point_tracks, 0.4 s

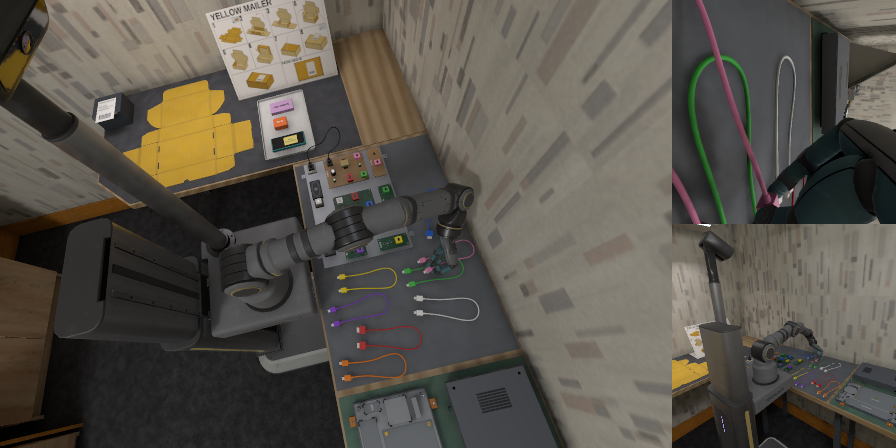R 270 125 859, -47 57 67, 41 82 -41, 3, tips 12 28 105, 13 49 105, 6 37 58. Base. Camera 903, -12 -39 -91
0: (462.9, 245.1, 0.778)
1: (428.8, 263.8, 0.864)
2: (433.1, 270.9, 0.855)
3: (0.012, 0.028, 0.105)
4: (0.013, 0.049, 0.105)
5: (0.006, 0.037, 0.058)
base: (0.000, 0.000, 0.000)

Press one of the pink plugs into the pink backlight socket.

0: (460.8, 227.7, 0.672)
1: (428.9, 249.3, 0.771)
2: (432.9, 256.2, 0.763)
3: (0.014, 0.043, 0.100)
4: (0.015, 0.035, 0.100)
5: (0.006, 0.037, 0.055)
